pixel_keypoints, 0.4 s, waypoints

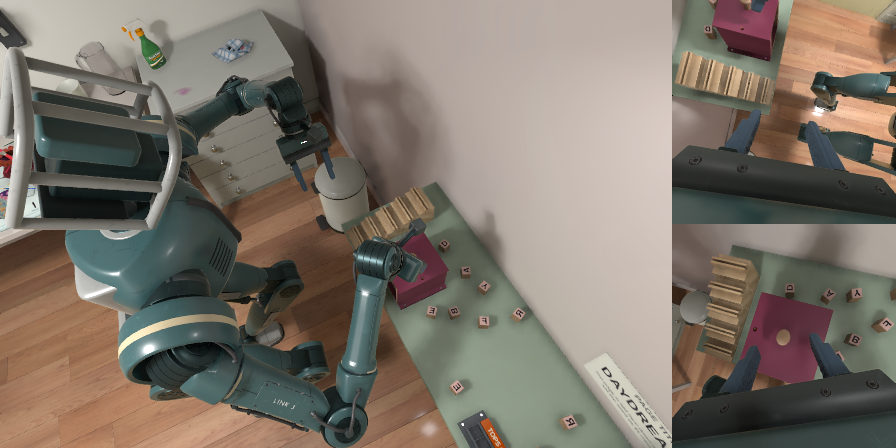R 160 78 922, 42 8 90, 79 47 -41, 66. L -44 -105 970, 30 79 53, -91 41 -9, 60. Base. Camera 988, -13 -50 -85

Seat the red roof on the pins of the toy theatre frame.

R523569413524549428564586418 L463364500 B500500500
